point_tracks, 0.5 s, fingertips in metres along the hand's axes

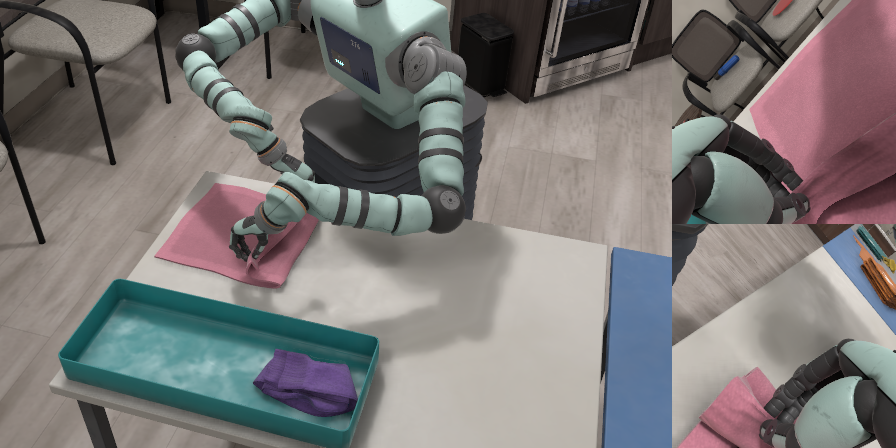R -77 -57 1658, 0 76 65, 95 19 -23, 2, tips 12 33 102, 17 47 104, 4 49 104. L -166 60 1519, 1 76 64, 95 19 -24, 2, tips 14 -34 103, 17 -49 104, 3 -49 105. Base. Camera 1072, 0 -76 -64
0: (297.7, 151.0, 1.581)
1: (294.8, 195.8, 1.661)
2: (304.3, 197.7, 1.656)
3 thumb: (0.012, 0.033, 0.102)
4 index: (0.017, 0.047, 0.104)
5 middle: (0.004, 0.049, 0.104)
10: (245.9, 206.3, 1.442)
11: (256.3, 254.5, 1.516)
12: (245.9, 252.3, 1.522)
13 thumb: (0.014, -0.034, 0.103)
14 index: (0.017, -0.049, 0.104)
15 middle: (0.003, -0.049, 0.105)
base: (0.000, 0.000, 0.000)

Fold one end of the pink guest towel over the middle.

0: (288.8, 154.3, 1.594)
1: (277.8, 196.8, 1.679)
2: (304.2, 202.1, 1.665)
3 thumb: (0.013, 0.012, 0.105)
4 index: (0.018, 0.065, 0.105)
5 middle: (0.003, 0.065, 0.105)
10: (236.6, 209.0, 1.455)
11: (256.2, 258.7, 1.525)
12: (227.9, 252.6, 1.539)
13 thumb: (0.013, -0.012, 0.105)
14 index: (0.018, -0.066, 0.105)
15 middle: (0.003, -0.065, 0.106)
